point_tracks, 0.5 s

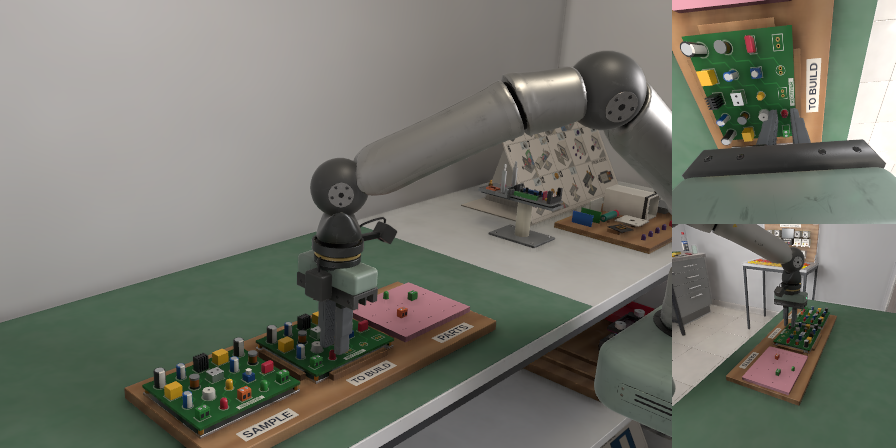R -2 164 1035, -3 95 32, 70 25 -67, 18. Camera 1397, 3 -95 -32
0: (336.2, 260.1, 0.997)
1: (324.1, 335.2, 1.048)
2: (343.1, 344.8, 1.022)

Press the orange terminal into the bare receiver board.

0: (374.7, 234.6, 1.067)
1: (361.7, 306.1, 1.118)
2: (380.3, 314.4, 1.093)
